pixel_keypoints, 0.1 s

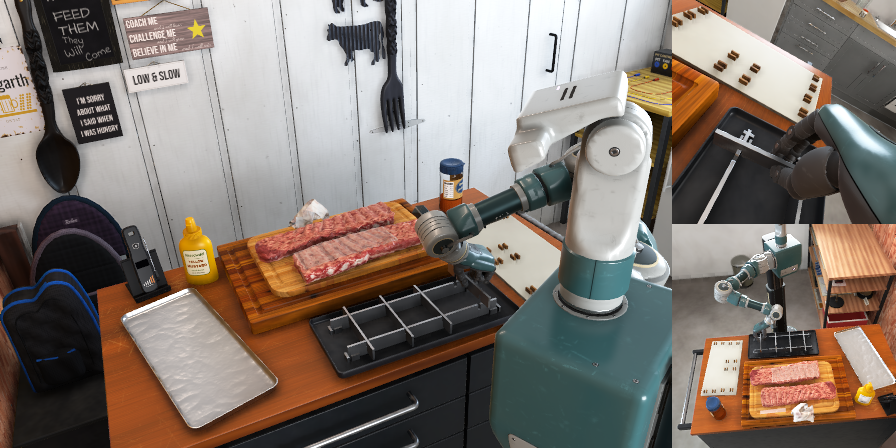R 298 129 1288, 5 76 65, 93 -27 25, 0, tips 15 39 124, 24 53 126, 6 54 126, -10 43 56, -22 42 51. Base. Camera 826, -8 -87 -48

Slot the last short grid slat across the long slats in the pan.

R636527501627587501634583501t502516494i497491496m500491496r500500500l501500500 B500500500
